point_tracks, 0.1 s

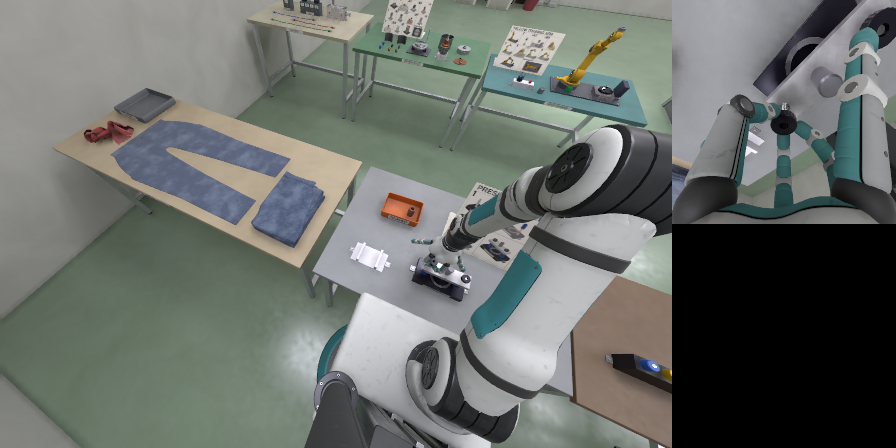R 373 143 854, 0 52 86, -58 69 -42, 26, tips 0 -21 145, 100 -32 140, 12 17 145, -13 17 146, -100 -33 140. Base. Camera 1790, 0 -51 -86
0: (446.3, 247.0, 0.751)
1: (435.3, 255.9, 0.864)
2: (430.4, 265.2, 0.844)
3: (0.000, -0.021, 0.145)
4: (0.100, -0.032, 0.140)
5: (0.012, 0.017, 0.145)
6: (-0.013, 0.017, 0.146)
7: (-0.100, -0.033, 0.140)
base: (0.000, 0.000, 0.000)

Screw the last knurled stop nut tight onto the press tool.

0: (445.8, 247.6, 0.753)
1: (434.1, 257.8, 0.863)
2: (430.8, 264.1, 0.849)
3: (0.000, -0.010, 0.140)
5: (0.006, 0.009, 0.141)
6: (-0.007, 0.009, 0.141)
7: (-0.100, -0.032, 0.141)
